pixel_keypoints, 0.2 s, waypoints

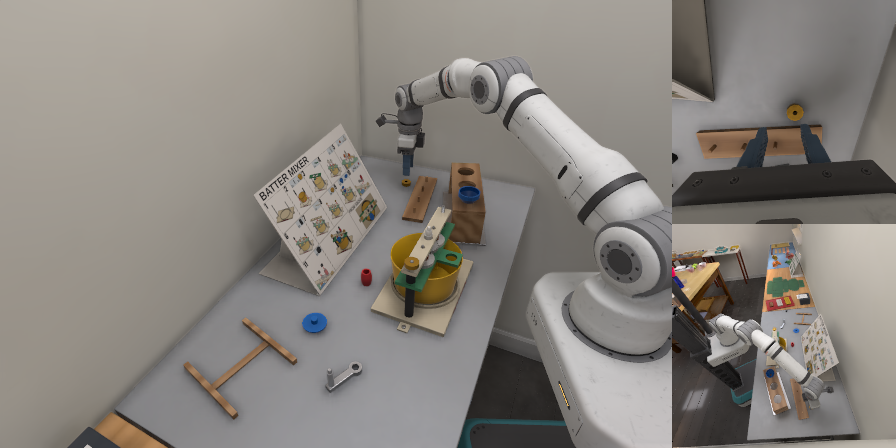R 224 -175 1317, 7 80 59, 32 -58 75, 44. Base. Camera 741, -7 -80 -60

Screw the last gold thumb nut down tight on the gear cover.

R572373528570431527570416527 B499500500
